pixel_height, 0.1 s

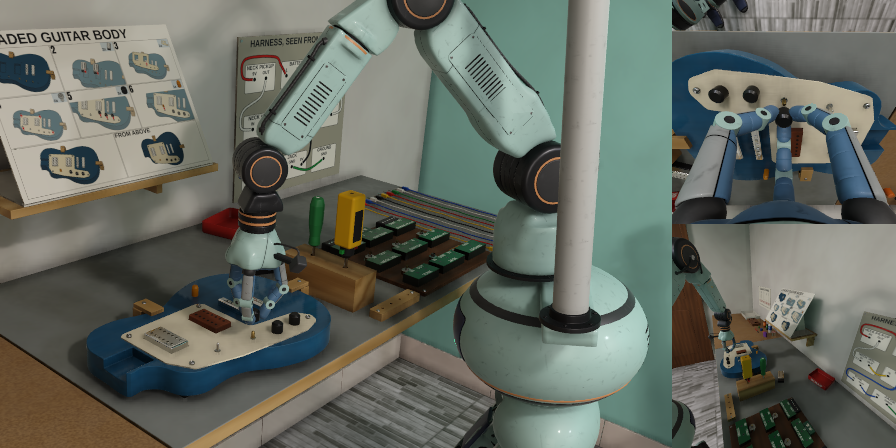R -94 576 1121, -1 100 0, -93 -1 -37, 12, tips 0 -15 146, 12 8 146, -11 6 145. Base. Camera 626, 3 34 94, 100 -7 0

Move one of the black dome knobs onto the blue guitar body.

R245303050500500500488t500514493i481486487m517491490 B500500500
